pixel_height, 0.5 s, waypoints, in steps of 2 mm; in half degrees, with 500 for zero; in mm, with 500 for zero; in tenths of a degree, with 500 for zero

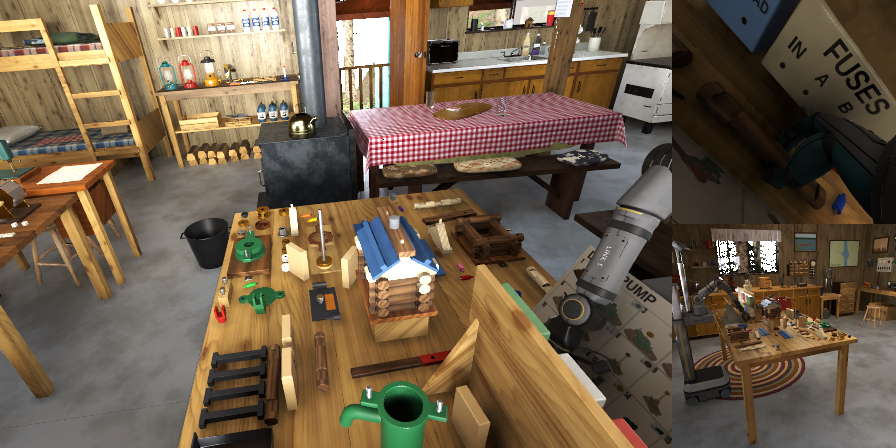R 360 728 513, 11 99 1, -99 11 -13, 36, tips 13 15 104, 18 64 105, 4 63 106. Base. Camera 1545, -3 49 87, 100 6 0

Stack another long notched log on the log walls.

R525391409500500500486t500507500i500492500m500492500 B500500500
